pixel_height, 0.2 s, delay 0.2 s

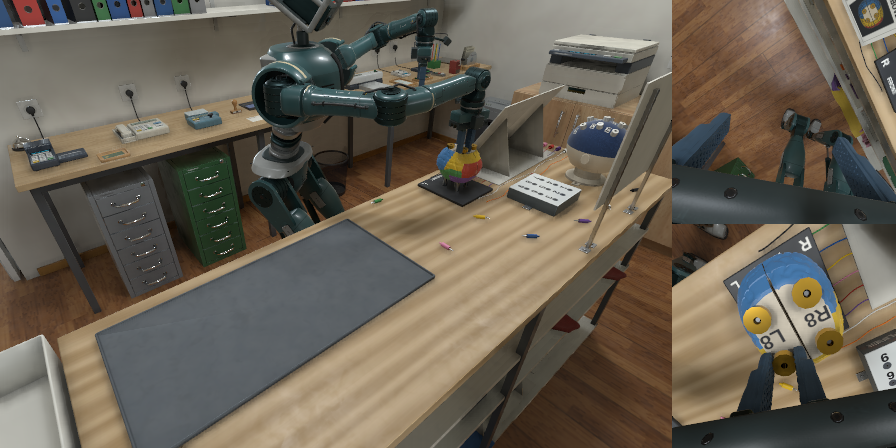R 395 478 1132, 0 100 0, 92 1 39, 22. L 318 359 1518, 0 100 0, -13 0 -99, 110. Base. Camera 642, -1 56 83, 100 2 0

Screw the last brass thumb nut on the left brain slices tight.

R463147164500609500491 L420079284 B500500500
